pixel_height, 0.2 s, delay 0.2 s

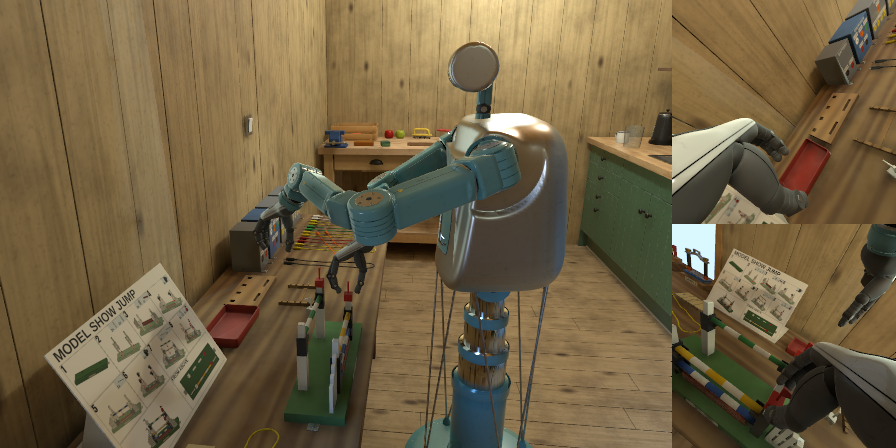R 24 555 1212, -2 95 -31, -100 0 7, 33, tips 15 23 124, 21 70 125, 4 71 126. L -165 464 1295, 0 100 -1, 89 -1 -46, 56, tips 15 -12 124, 21 -82 125, 4 -83 125. Base. Camera 725, 0 30 95, 100 1 0

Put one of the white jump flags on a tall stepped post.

R346263217507484500501t500499500i500500500m500500500 L276244260500500500501t500500500i500500500m500500500
